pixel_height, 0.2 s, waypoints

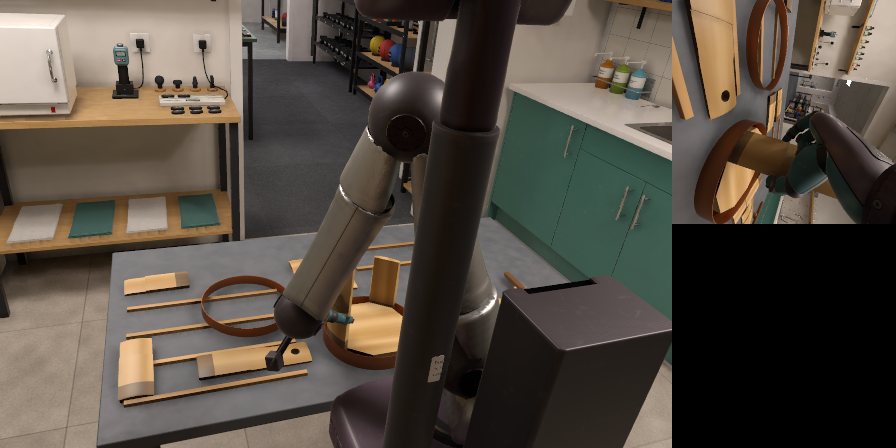R 42 620 826, 66 57 49, -60 0 80, 37, tips 15 10 124, 14 78 125, 6 45 63, -10 42 56, -22 42 51. Base. Camera 729, 3 47 88, 100 -7 0

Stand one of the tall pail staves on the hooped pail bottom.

R334310101500500500485t499513499i501488498m500499500r500501500l501500500 B500500500
